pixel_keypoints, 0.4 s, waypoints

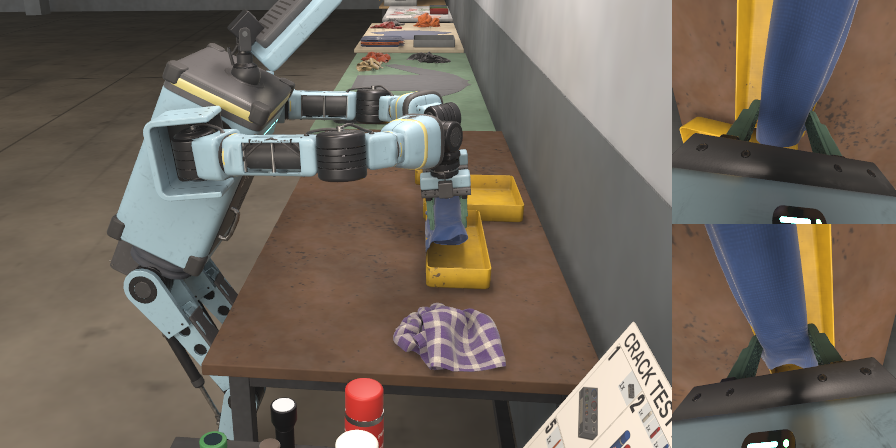R 261 -2 1624, 12 93 35, 98 -7 -16, 62. L 281 -63 1769, 11 93 35, -99 6 15, 62. Base. Camera 701, -1 -93 -37

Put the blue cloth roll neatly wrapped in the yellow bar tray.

R620439493609514493640511494 L618407494608477494636473494
